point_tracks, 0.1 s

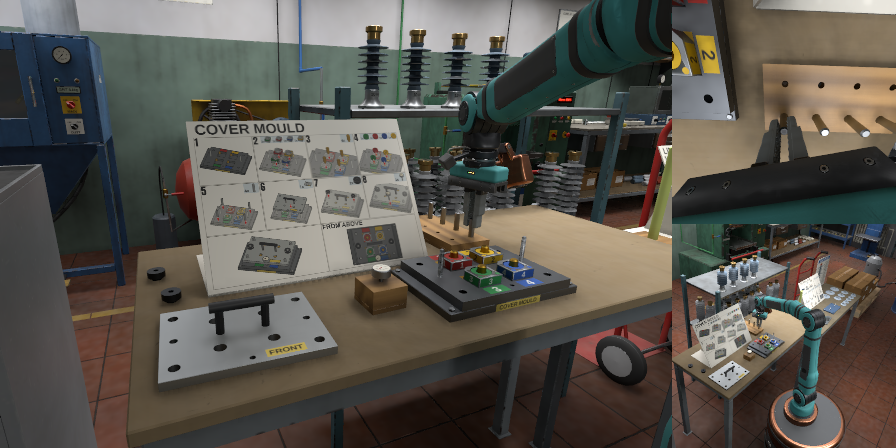R 293 -7 898, -1 96 30, -62 -24 75, 11. Base. Camera 315, 1 -95 -30
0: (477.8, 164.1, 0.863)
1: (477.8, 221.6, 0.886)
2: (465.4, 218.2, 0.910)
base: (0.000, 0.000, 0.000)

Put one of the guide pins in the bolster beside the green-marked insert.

0: (478.0, 163.3, 0.862)
1: (475.8, 220.2, 0.890)
2: (467.7, 218.1, 0.905)
